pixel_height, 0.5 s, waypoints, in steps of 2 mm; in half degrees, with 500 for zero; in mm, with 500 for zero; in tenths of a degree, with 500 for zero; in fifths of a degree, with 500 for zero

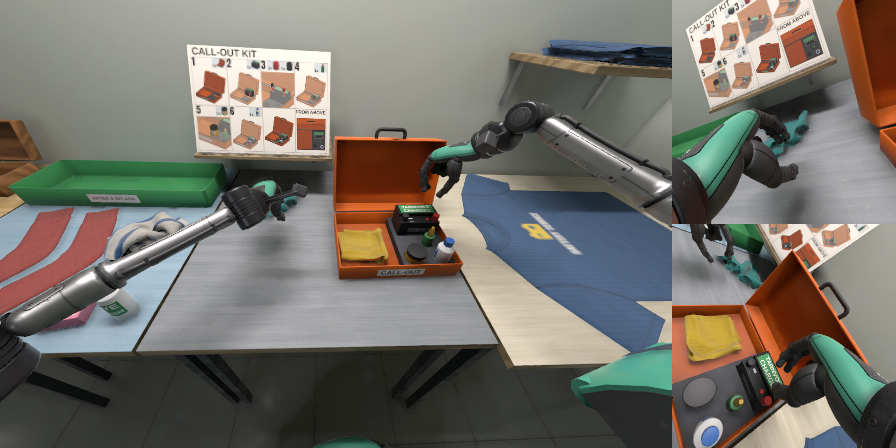R 261 300 483, 0 100 0, -65 -1 76, 22, tips 15 28 124, 24 65 125, 6 65 125, -10 40 66, -21 39 59. L -137 387 493, 16 90 40, 29 34 -89, 40, tips 15 -19 124, 23 -74 125, 6 -74 125, -10 -40 66, -21 -39 59. Base. Head -16 33. Camera 1279, 3 66 75, 100 -4 0

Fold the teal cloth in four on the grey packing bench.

R432189489500500500499t500500500i500500500r500500500l500500500 L250203441496440470499t500500500i500500500m500500500r500500501l500500500 B500500500 E500500
